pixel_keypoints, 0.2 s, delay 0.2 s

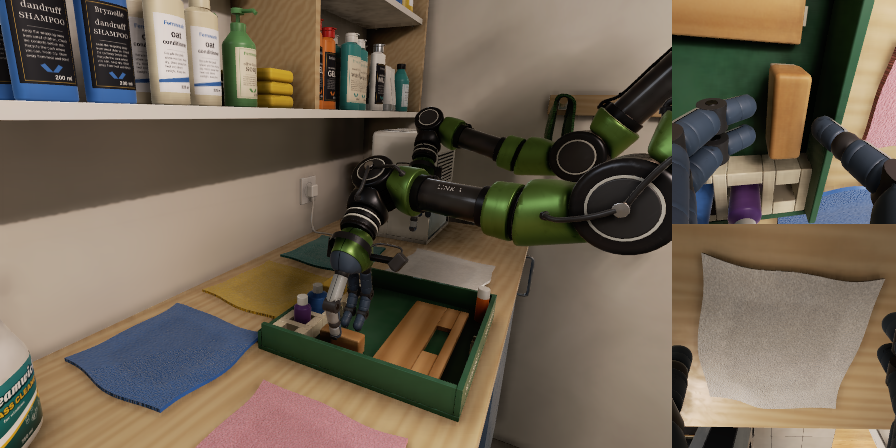R 211 -15 1014, -2 96 27, 37 -25 90, 126, tips 0 -75 146, 12 74 147, -12 74 147. L 13 158 631, -11 99 11, -47 4 -88, 38, tips 0 28 145, 12 -27 147, -12 -27 147. Base. Camera 386, 2 -96 -27

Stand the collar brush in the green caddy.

R585419500 L516545505499663505515648505t500500500i500500501m500500500
